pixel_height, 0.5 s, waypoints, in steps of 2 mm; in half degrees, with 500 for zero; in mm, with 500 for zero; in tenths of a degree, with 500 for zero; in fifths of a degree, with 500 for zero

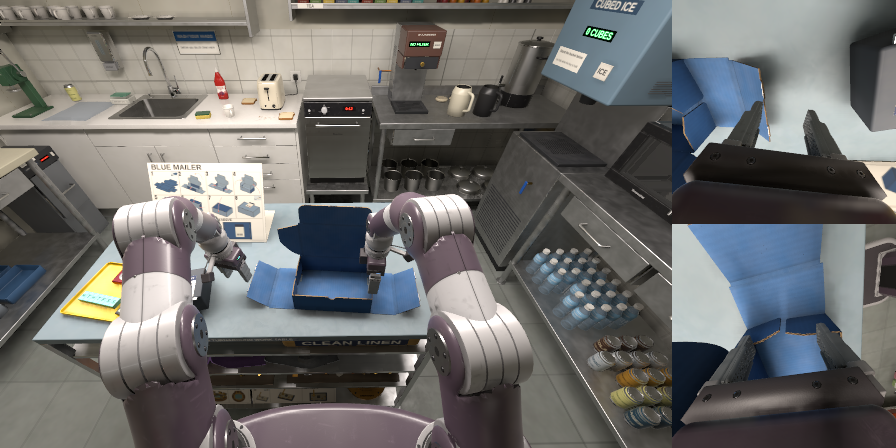R 114 684 486, 0 100 1, -10 1 -100, 86. L -305 684 495, 10 99 9, -96 7 27, 58. Base. Head 0 43. Camera 1649, 0 69 73, 100 0 0

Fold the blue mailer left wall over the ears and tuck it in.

R372279476500499500501 L237284460495479490500 B500499500
